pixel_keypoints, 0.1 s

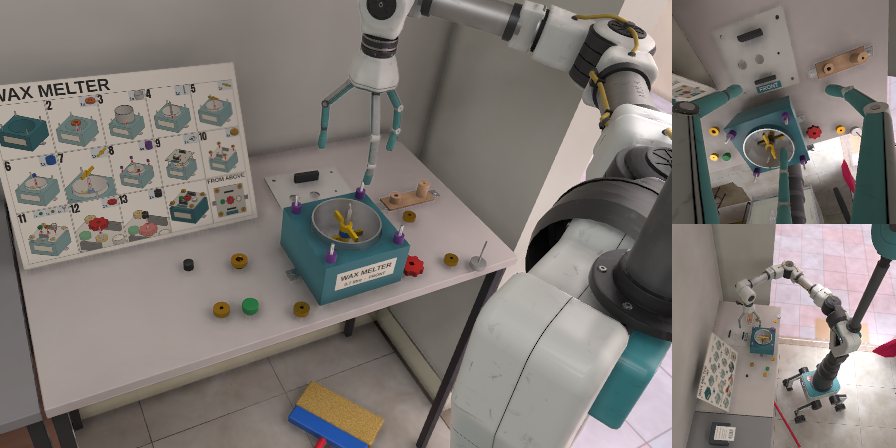R 45 -129 1094, -12 78 62, 92 32 -22, 140, tips 0 -77 200, 66 38 200, -66 38 200. Base. Camera 753, 13 -76 -64

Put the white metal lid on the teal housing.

R522297529475362531552404524t500500500i500500500m500500500 B500500500
